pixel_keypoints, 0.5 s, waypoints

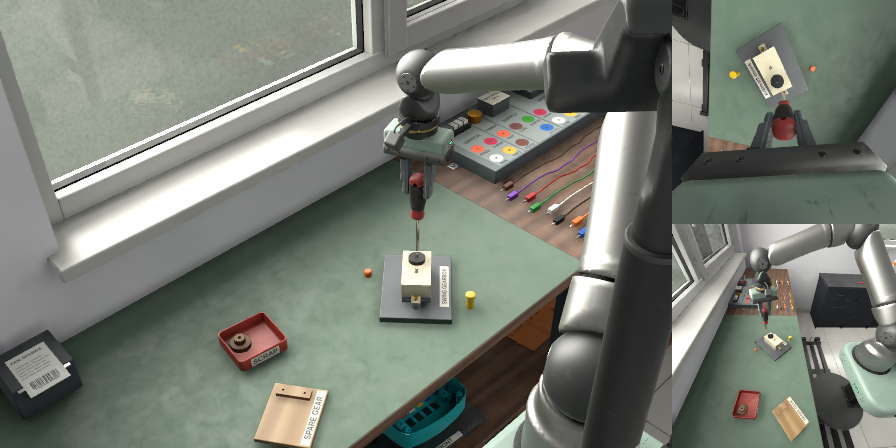R 145 -63 1424, 5 80 60, -89 -24 38, 28. Base. Camera 1026, -6 -79 -61

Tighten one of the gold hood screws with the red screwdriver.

R582362502587456500574442505
